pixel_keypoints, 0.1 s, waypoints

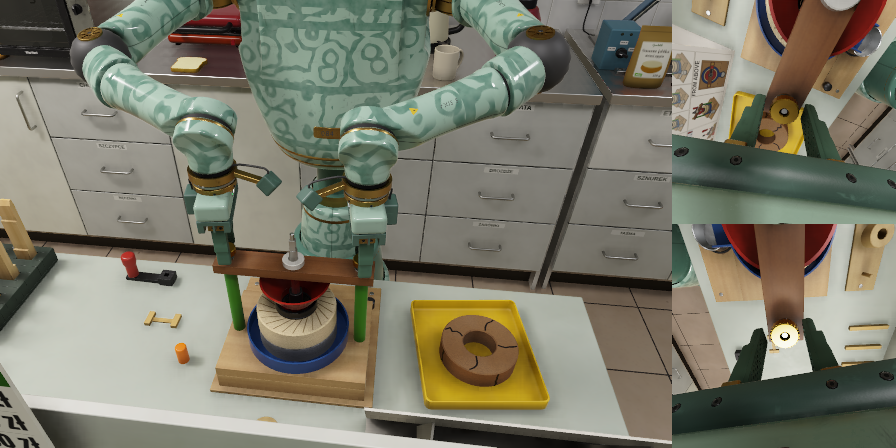R -176 37 829, 0 79 62, 5 62 -79, 40. L 42 55 808, 0 79 61, -5 -61 79, 41. Base. Camera 790, 0 -79 -62

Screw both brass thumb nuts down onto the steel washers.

R379440500380520492401547507 L529456500512537492541566508 B500500500
